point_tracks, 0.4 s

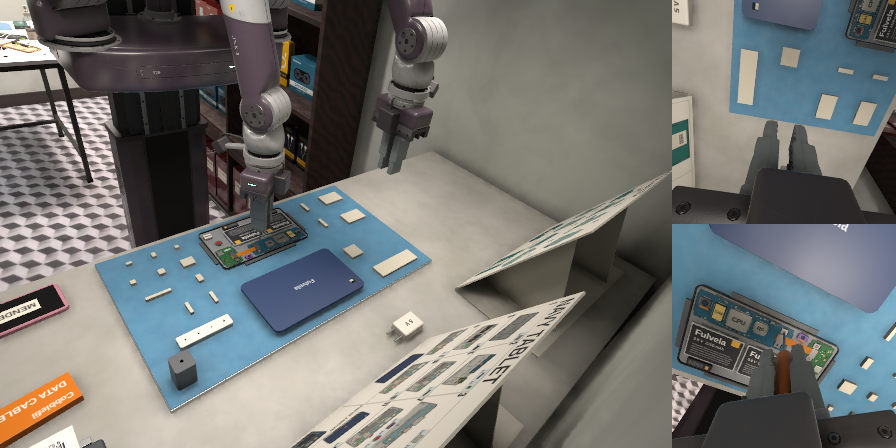R -143 -7 778, -14 79 60, -23 56 -79, 16. L 103 -114 773, -14 78 60, -64 -54 55, 14. Base. Camera 578, 14 -79 -60
0: (262.6, 164.5, 0.707)
1: (263.9, 214.1, 0.793)
2: (256.8, 224.5, 0.764)
10: (404.1, 102.4, 0.701)
11: (382.6, 159.0, 0.783)
12: (395.3, 167.2, 0.764)
base: (0.000, 0.000, 0.000)

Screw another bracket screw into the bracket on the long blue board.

0: (262.0, 165.4, 0.706)
1: (267.3, 219.0, 0.783)
2: (252.3, 220.7, 0.773)
10: (404.1, 102.4, 0.701)
11: (382.5, 159.1, 0.783)
12: (395.3, 167.3, 0.764)
